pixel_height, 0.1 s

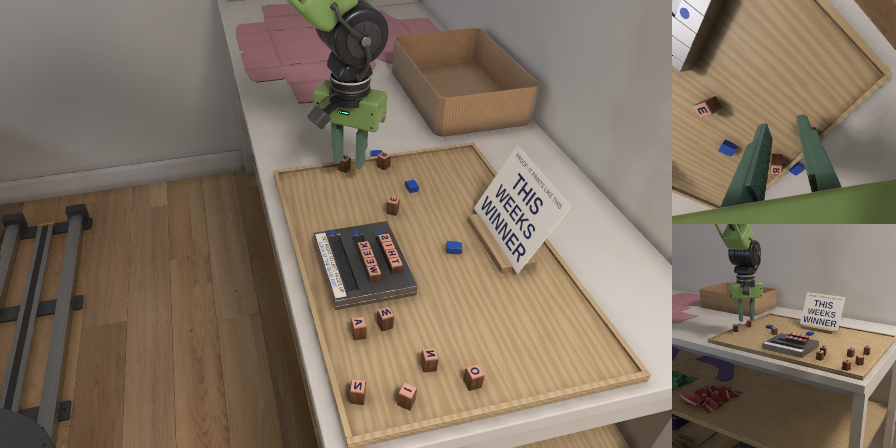R 20 590 848, 0 100 -1, -92 0 40, 30. Camera 651, 0 65 76, 100 1 0

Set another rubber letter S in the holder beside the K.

R346151054501519499500
